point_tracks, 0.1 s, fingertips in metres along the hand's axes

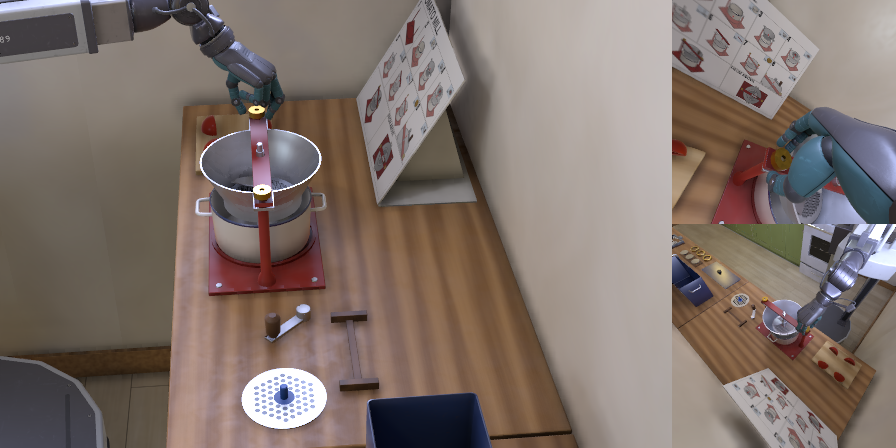R -145 -210 1924, -1 82 58, 99 11 -13, 36, tips 15 22 122, 23 73 123, 6 73 123, -9 31 77, -18 32 69. Base. Camera 1142, 0 -81 -58
0: (253.2, 47.8, 1.855)
1: (240.2, 106.5, 1.927)
2: (270.3, 109.4, 1.920)
3 thumb: (0.015, 0.022, 0.122)
4 index: (0.023, 0.073, 0.123)
5 middle: (0.006, 0.073, 0.123)
6 ring: (-0.009, 0.031, 0.077)
7 little: (-0.018, 0.032, 0.069)
base: (0.000, 0.000, 0.000)

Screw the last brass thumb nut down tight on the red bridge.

0: (253.0, 48.0, 1.853)
1: (240.6, 110.2, 1.916)
2: (270.4, 105.7, 1.930)
3 thumb: (0.015, 0.021, 0.121)
5 middle: (0.006, 0.074, 0.123)
6 ring: (-0.009, 0.031, 0.078)
7 little: (-0.018, 0.033, 0.070)
